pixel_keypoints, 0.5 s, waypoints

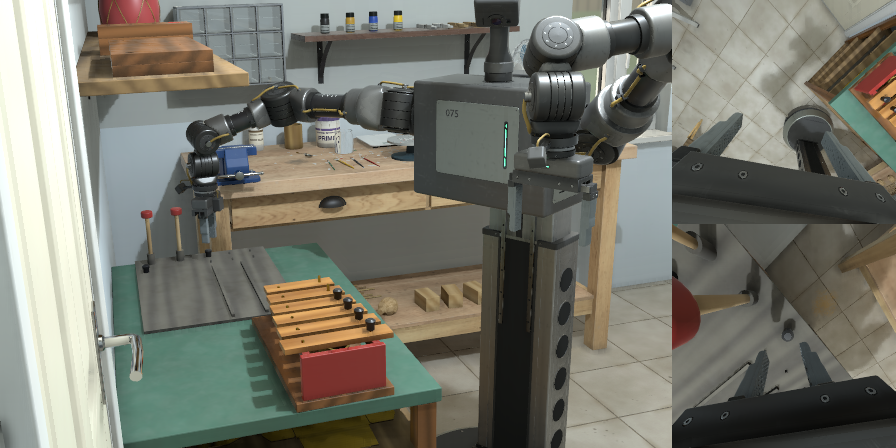R -359 34 2208, 3 96 29, 21 -29 94, 44. L 333 9 1220, 3 96 29, -72 -18 67, 110. Base. Camera 740, -3 -96 -29

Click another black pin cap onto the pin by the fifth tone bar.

R368458505367525505375514505 L714395500 B500500500
